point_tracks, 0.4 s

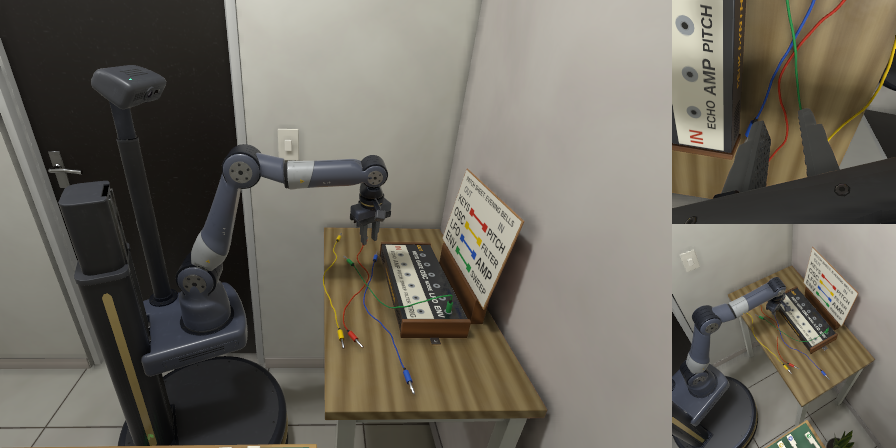R 99 42 1105, 0 81 58, -88 28 -38, 27. Base. Camera 696, 3 -89 -46
0: (370.2, 203.2, 1.036)
1: (374.6, 234.8, 1.114)
2: (361.4, 239.3, 1.096)
base: (0.000, 0.000, 0.000)

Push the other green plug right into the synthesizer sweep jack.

0: (359.9, 219.4, 1.089)
1: (357.9, 240.7, 1.191)
2: (344.4, 242.7, 1.177)
